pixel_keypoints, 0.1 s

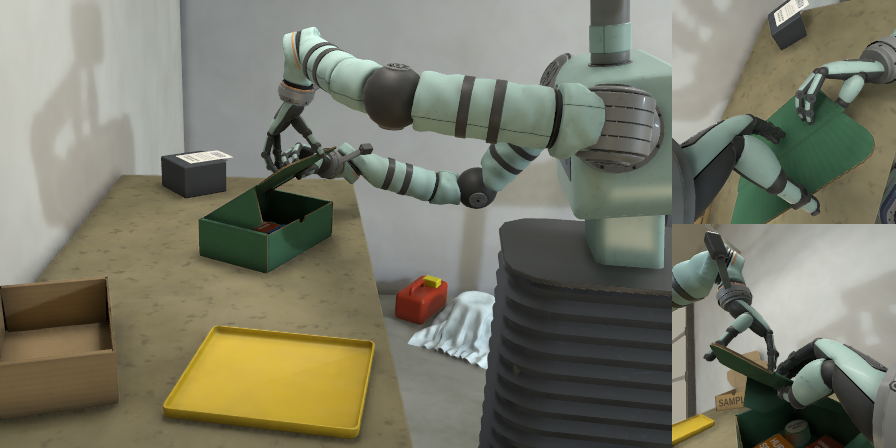R -70 -104 1459, -15 51 -85, -81 -56 -19, 3, tips 2 34 102, 18 46 104, 4 54 105. L -71 -116 1389, 35 92 17, 86 -24 -45, 81, tips 13 11 103, 18 -85 106, 3 -85 105. Base. Camera 537, 4 -94 -34

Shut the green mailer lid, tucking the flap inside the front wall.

R474379499467423499460415500t513529483i498482491m500487495 L438313500479396503443415496t498476504i500500500m500501500 B500500500
